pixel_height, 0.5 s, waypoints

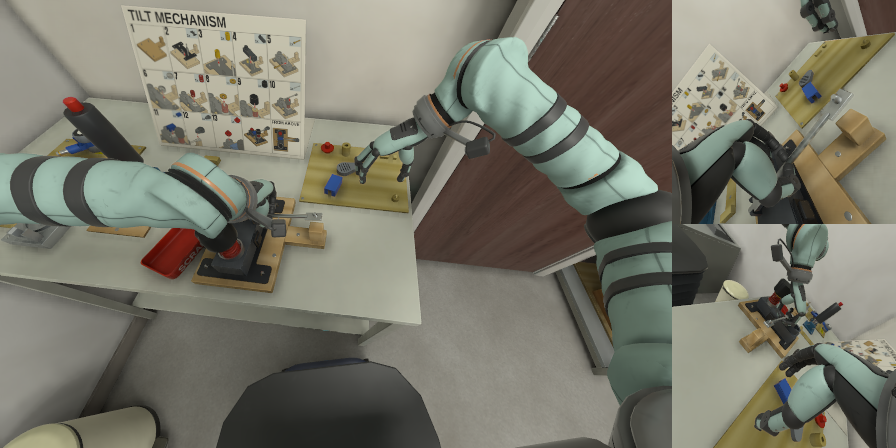R 98 316 307, -1 100 0, -100 -1 1, 61, tips 13 3 104, 20 76 106, 5 76 106. L -119 369 247, 0 100 0, -9 0 -100, 0, tips 15 -29 90, 16 -44 92, 5 -37 54. Base. Head -6 42. Camera 440, 2 85 53, 100 -3 0

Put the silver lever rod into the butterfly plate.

R381176124500500500501t500500500i501500500m500500500 L270217064500500502501t500497499i501505497m500500500 B500500500 E500500
